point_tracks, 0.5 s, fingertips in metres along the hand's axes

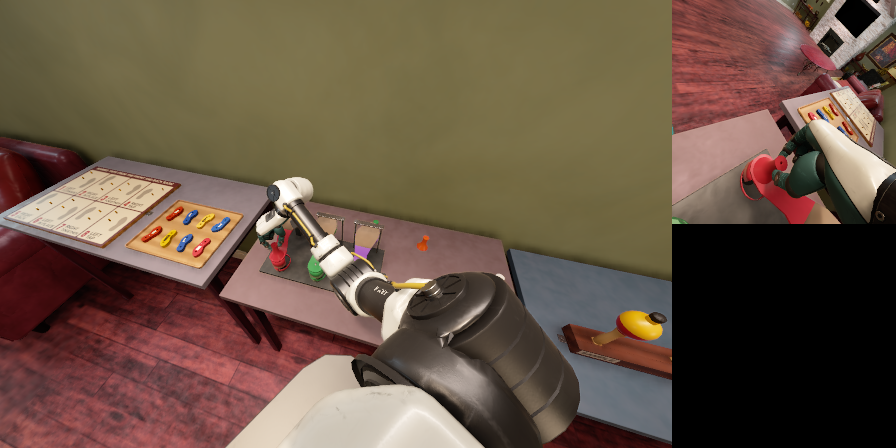R -207 69 771, 0 69 72, -97 18 -17, 7, tips 15 31 124, 16 62 125, 7 44 74, -10 40 65, -21 39 59. Base. Head -44 46. Camera 758, 0 -69 -73
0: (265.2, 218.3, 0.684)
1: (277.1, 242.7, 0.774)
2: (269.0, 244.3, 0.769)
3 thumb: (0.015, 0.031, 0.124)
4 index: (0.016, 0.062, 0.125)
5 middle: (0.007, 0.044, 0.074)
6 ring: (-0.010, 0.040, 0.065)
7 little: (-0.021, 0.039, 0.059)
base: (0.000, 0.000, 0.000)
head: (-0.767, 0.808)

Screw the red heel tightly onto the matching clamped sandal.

0: (265.2, 218.4, 0.684)
1: (276.1, 243.0, 0.773)
2: (270.1, 244.2, 0.770)
3 thumb: (0.021, 0.072, 0.102)
4 index: (0.024, 0.021, 0.100)
5 middle: (0.007, 0.044, 0.068)
6 ring: (-0.010, 0.040, 0.060)
7 little: (-0.020, 0.040, 0.055)
head: (-0.765, 0.808)
